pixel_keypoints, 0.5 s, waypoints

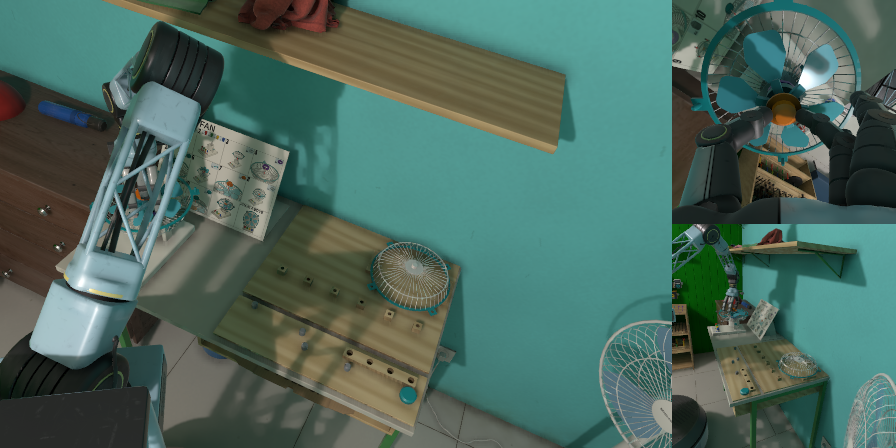R -534 -104 1314, -12 72 69, 33 68 -65, 30, tips 0 -27 175, 30 94 177, 0 26 178, -30 94 176. Camera 1151, 14 -69 -71

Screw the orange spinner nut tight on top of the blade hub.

R301392503309440500309452507t500513496i500500500m500480493r500500500
